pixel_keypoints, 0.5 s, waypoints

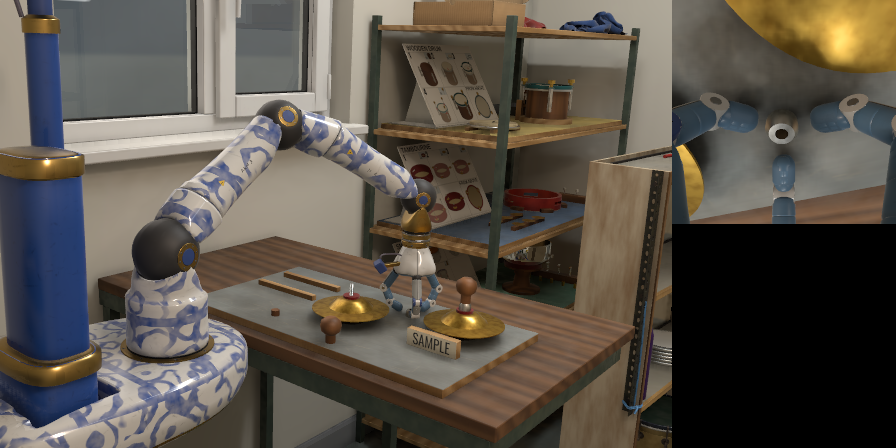R 161 189 1621, -3 97 23, -4 -23 97, 42, tips 0 -29 133, 25 14 133, -25 14 133. Base. Camera 1433, 3 -97 -23

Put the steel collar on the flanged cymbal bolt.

R577553500576641503572628499t500505500i496498500m504498500
